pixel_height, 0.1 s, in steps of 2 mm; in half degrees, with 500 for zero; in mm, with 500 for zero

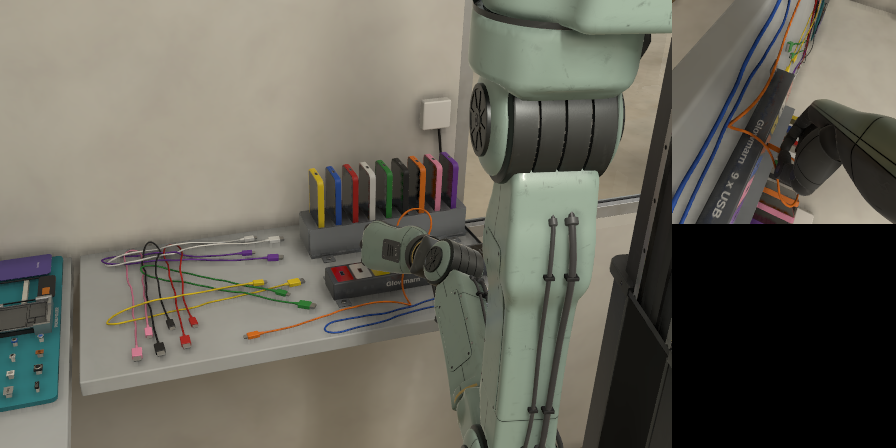R 104 694 1213, 25 34 91, -97 1 26, 0, tips 22 47 129, 25 63 131, 8 52 85, -14 49 76. Camera 1612, 0 47 88, 100 1 0

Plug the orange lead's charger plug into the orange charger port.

R396250454499500500500t501506497i502494497m499500501r500500500
